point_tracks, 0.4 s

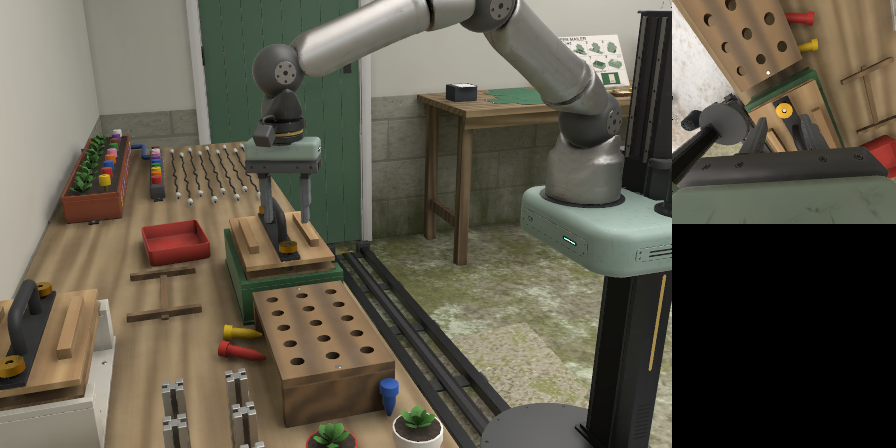R -78 -15 1017, 3 94 33, -99 -1 13, 48. Camera 486, -3 -94 -33
0: (281.6, 138.9, 0.978)
1: (306.9, 213.7, 1.013)
2: (265.0, 213.1, 1.022)

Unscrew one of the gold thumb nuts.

0: (282.6, 161.6, 0.989)
1: (307.5, 234.8, 1.024)
2: (266.1, 234.0, 1.033)
